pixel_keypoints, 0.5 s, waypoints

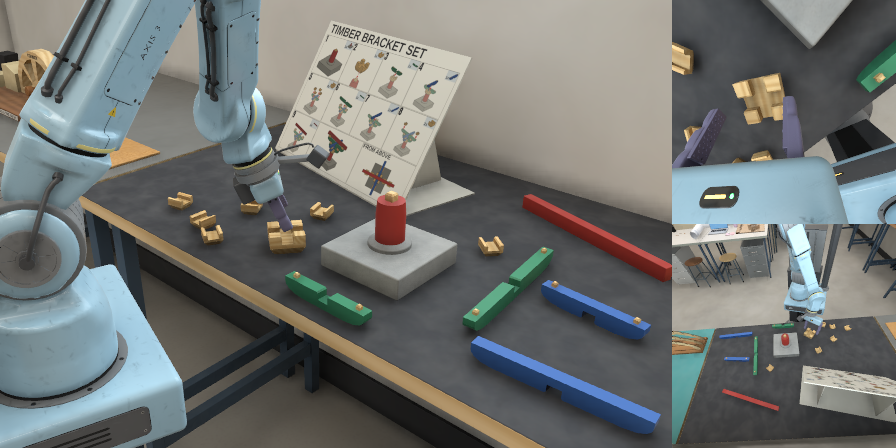R -79 -4 1062, 37 80 47, 16 45 -88, 72. Base. Camera 1352, 0 -90 -45

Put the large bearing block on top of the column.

R417434517448509516453549517 B500500500
